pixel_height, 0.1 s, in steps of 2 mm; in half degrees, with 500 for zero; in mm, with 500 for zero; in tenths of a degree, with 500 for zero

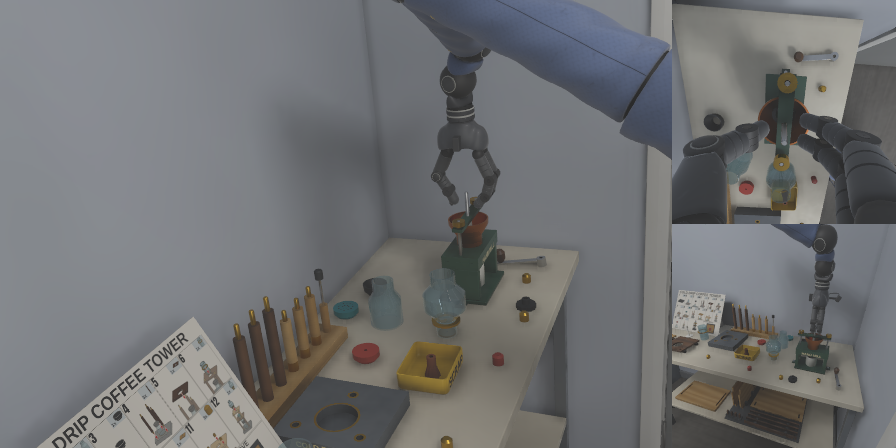R 215 614 1591, 1 100 1, 90 -1 -43, 38, tips 0 -31 176, 15 29 178, -15 30 178. Base. Camera 1620, -5 37 93, 99 13 0

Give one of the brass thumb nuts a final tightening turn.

R461201503499493500499t500501500i500499500m500500500 B500500500
